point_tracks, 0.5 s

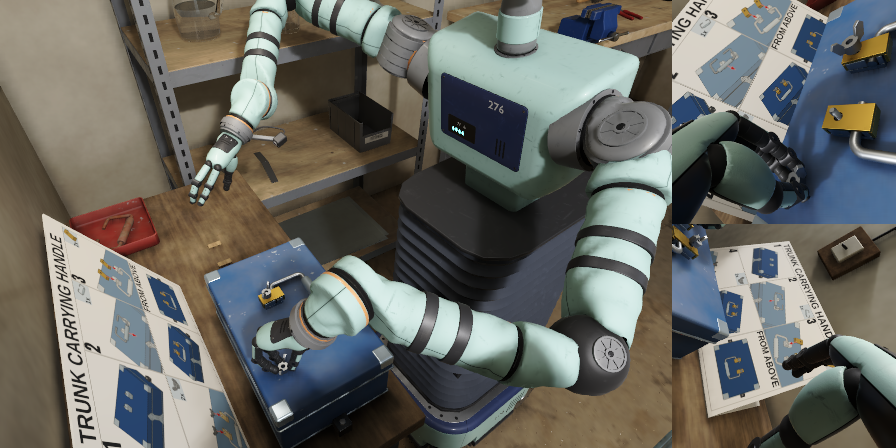R -239 -61 850, -34 84 43, -30 33 -89, 81, tips 13 -10 103, 18 86 105, 3 89 105. L -78 204 636, 2 76 65, 100 4 -7, 8, tips 13 -27 105, 20 -47 106, 5 -49 106. Base. Camera 690, -2 -76 -65
0: (226.7, 135.1, 0.799)
1: (225.8, 185.3, 0.895)
2: (197.0, 199.3, 0.805)
3: (0.013, -0.010, 0.103)
4: (0.018, 0.086, 0.105)
5: (0.003, 0.089, 0.105)
10: (272.7, 311.0, 0.558)
11: (291.2, 363.4, 0.635)
12: (272.1, 362.2, 0.637)
13: (0.013, -0.027, 0.105)
14: (0.020, -0.047, 0.106)
15: (0.005, -0.049, 0.106)
base: (0.000, 0.000, 0.000)

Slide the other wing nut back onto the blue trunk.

0: (226.6, 135.1, 0.799)
1: (225.8, 185.4, 0.895)
2: (197.0, 199.3, 0.805)
3: (0.013, -0.011, 0.103)
4: (0.018, 0.088, 0.105)
10: (270.9, 297.7, 0.546)
11: (287.2, 352.6, 0.623)
12: (273.4, 351.7, 0.624)
13: (0.013, -0.034, 0.103)
14: (0.020, -0.045, 0.105)
15: (0.005, -0.048, 0.105)
